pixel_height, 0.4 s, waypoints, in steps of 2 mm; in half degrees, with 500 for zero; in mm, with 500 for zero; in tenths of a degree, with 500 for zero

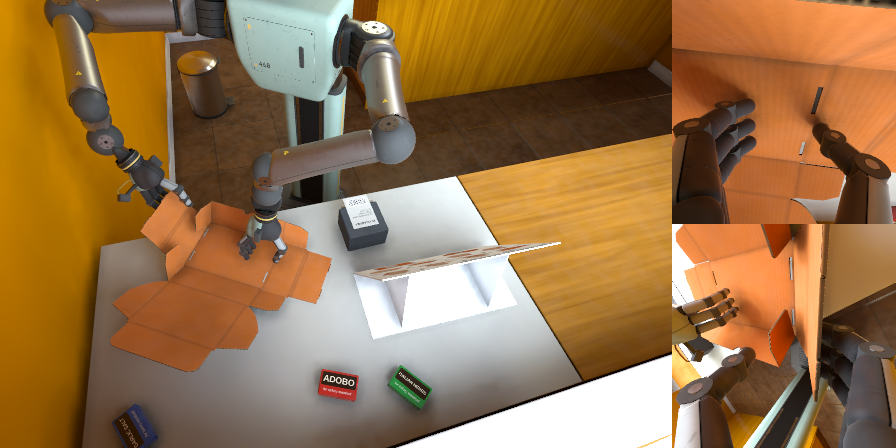R -409 814 617, 51 84 -17, -81 54 24, 61, tips 0 -40 144, 23 39 147, 0 39 146, -23 38 146. L -175 909 515, -14 97 -22, 95 8 -29, 60, tips 0 40 145, 23 -38 147, 0 -38 146, -23 -38 147. Base. Camera 1713, 3 82 57, 100 -4 0

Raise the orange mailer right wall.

R195205460507500519499t500500500i500499500m500499500r500499501 L263255395498500497503t500502501i500489503m500499501r500500500 B500500500
